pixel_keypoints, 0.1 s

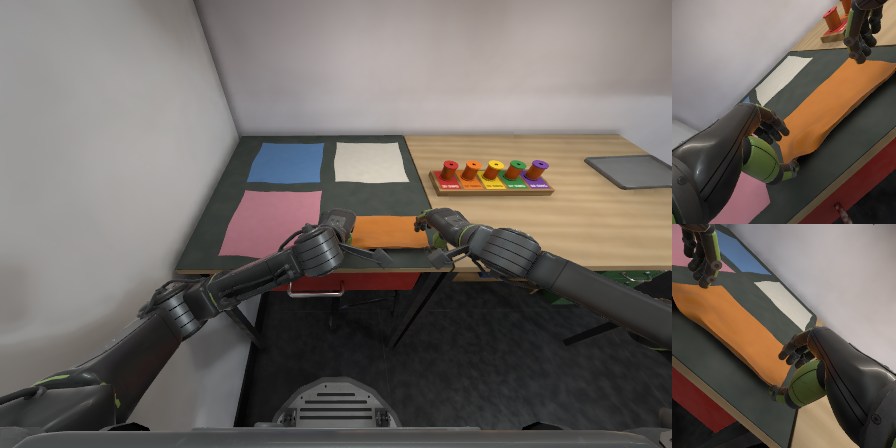R 221 35 588, -6 41 91, -23 -89 39, 40, tips 15 19 125, 21 75 125, 4 75 125, -13 75 122, -28 77 110. L 25 37 587, 7 43 90, -24 88 -40, 40, tips 15 -20 124, 21 -75 125, 4 -75 125, -12 -75 122, -28 -77 109. Base. Head 0 49. Camera 1324, 0 -66 -75

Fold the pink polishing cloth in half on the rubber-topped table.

R611480490593534485583497493t500497500i500503500m500503500r500503500l500503500 L508481490506535487512499494t500503500i500497500m500497500r500497500l500497500
